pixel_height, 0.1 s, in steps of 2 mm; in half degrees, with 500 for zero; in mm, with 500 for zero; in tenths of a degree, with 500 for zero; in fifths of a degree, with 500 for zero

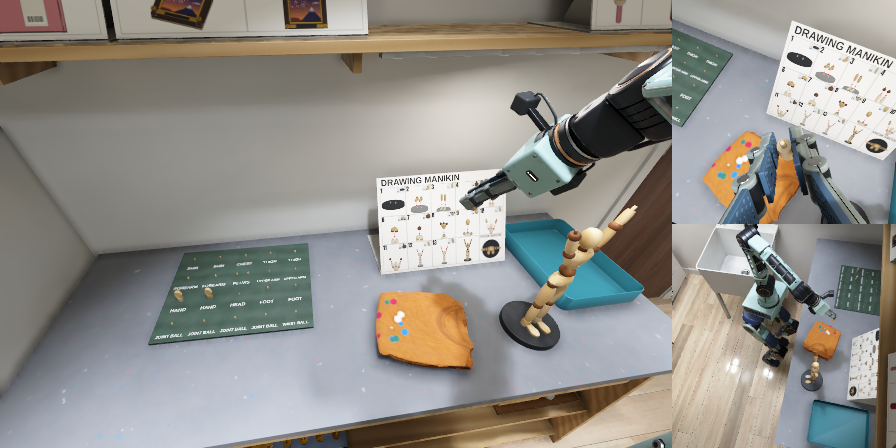R 259 305 460, -23 80 56, 72 -25 65, 15. Base. Head 3 39. Camera 1493, 0 63 78, 100 0 0

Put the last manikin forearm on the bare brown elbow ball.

R506198594500497497485 B500500500 E501500
